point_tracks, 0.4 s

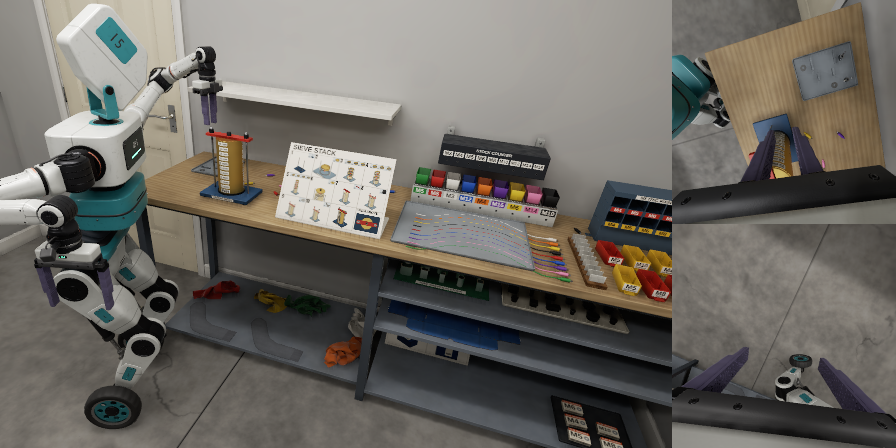R -649 200 1061, -7 88 46, -100 -7 -3, 128. L -527 -432 1741, -7 88 46, 42 -40 82, 32. Base. Camera 750, 7 -88 -46
0: (70.6, 261.6, 1.005)
1: (110.3, 302.9, 1.063)
2: (51.5, 299.2, 1.059)
10: (207.3, 90.5, 1.685)
11: (213.5, 118.8, 1.762)
12: (205.2, 121.2, 1.720)
base: (0.000, 0.000, 0.000)

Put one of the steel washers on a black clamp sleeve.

0: (70.6, 261.5, 1.006)
1: (110.3, 302.8, 1.063)
2: (51.5, 299.2, 1.059)
10: (205.1, 110.8, 1.761)
11: (212.1, 137.4, 1.835)
12: (201.8, 139.5, 1.798)
